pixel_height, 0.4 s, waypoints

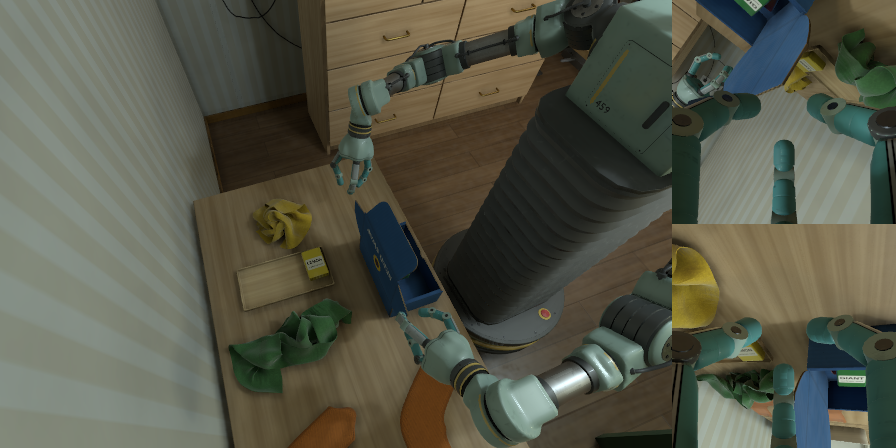R 29 807 634, -14 92 -36, 88 -5 -47, 40, tips 0 -28 147, 24 14 147, -24 14 147. L 145 730 220, -39 55 73, -11 77 -63, 40, tips 0 28 146, 24 -14 146, -24 -14 146. Base. Camera 935, -1 85 53, 100 1 0

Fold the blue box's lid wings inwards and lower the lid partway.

R343183168461520465501t500500500i500500500m500500500 L410325194493507508500t500500500i500500500m500500500 B500500500
